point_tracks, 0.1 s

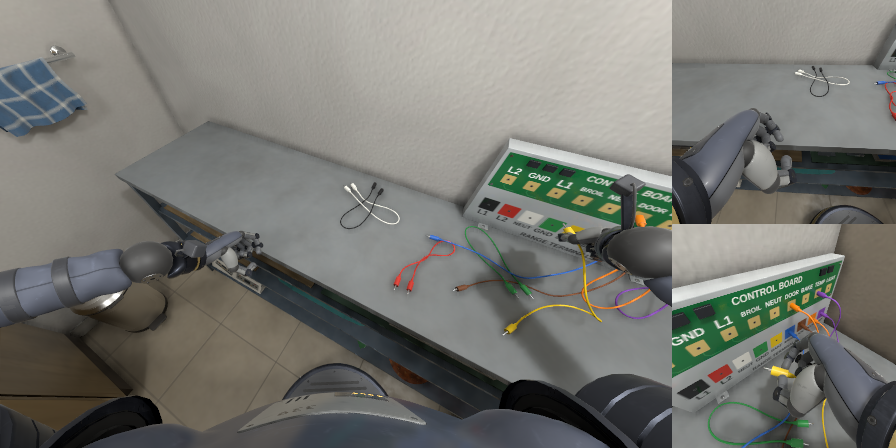R 536 30 520, -4 5 100, 100 -5 4, 2, tips 18 34 107, 19 57 108, 7 45 63, -10 43 56, -22 42 51. L -194 93 570, 57 57 59, -14 78 -61, 13, tips 17 -27 107, 17 -67 107, 7 -44 74, -10 -40 66, -22 -39 60. Base. Head -2 52. Camera 595, 0 -62 -79
0: (640.8, 236.2, 0.401)
1: (563.6, 236.1, 0.520)
2: (572.7, 235.6, 0.521)
3: (0.018, 0.034, 0.107)
4: (0.019, 0.057, 0.108)
5: (0.007, 0.045, 0.063)
6: (-0.010, 0.043, 0.056)
7: (-0.022, 0.042, 0.051)
10: (216.0, 234.0, 0.499)
11: (255.6, 265.7, 0.560)
12: (260.2, 254.2, 0.580)
13: (0.017, -0.027, 0.107)
14: (0.017, -0.067, 0.107)
15: (0.007, -0.044, 0.074)
16: (-0.010, -0.040, 0.066)
17: (-0.022, -0.039, 0.060)
base: (0.000, 0.000, 0.000)
head: (-0.033, 0.903)

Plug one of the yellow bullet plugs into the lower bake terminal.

0: (640.8, 233.4, 0.399)
1: (568.5, 233.6, 0.519)
2: (577.7, 234.3, 0.518)
3: (0.019, 0.049, 0.098)
4: (0.021, 0.042, 0.098)
7: (-0.022, 0.042, 0.052)
10: (216.0, 234.0, 0.499)
11: (255.5, 265.8, 0.560)
12: (260.2, 254.1, 0.580)
14: (0.018, -0.067, 0.107)
17: (-0.021, -0.039, 0.059)
